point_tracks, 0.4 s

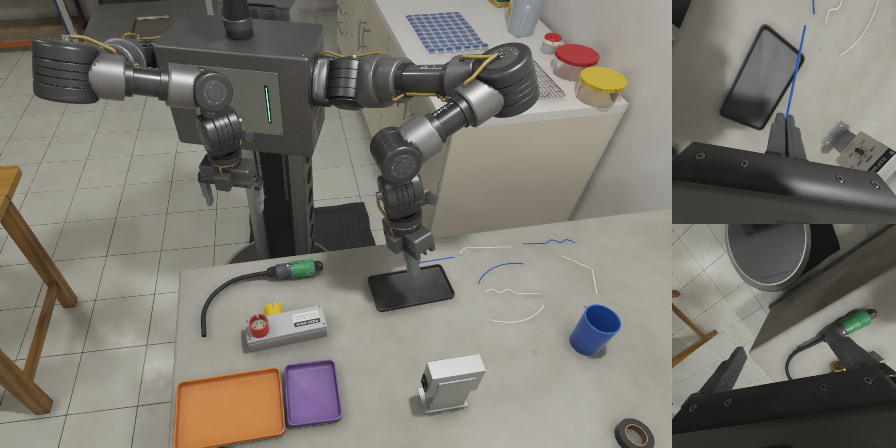R -233 -48 1096, -1 68 73, 99 13 -11, 110. L 166 95 1020, 21 77 60, 51 43 -74, 1. Base. Camera 929, 1 -68 -73
0: (225.6, 161.5, 1.009)
1: (207.1, 198.6, 1.104)
2: (261.2, 205.5, 1.089)
10: (405.2, 224.0, 0.948)
11: (415.3, 269.5, 1.012)
12: (409.1, 264.5, 1.028)
base: (0.000, 0.000, 0.000)

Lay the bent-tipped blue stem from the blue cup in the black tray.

0: (225.7, 161.6, 1.009)
1: (207.2, 198.7, 1.104)
2: (261.4, 205.6, 1.089)
10: (380.9, 244.8, 1.009)
11: (391.1, 284.3, 1.079)
12: (387.0, 278.8, 1.094)
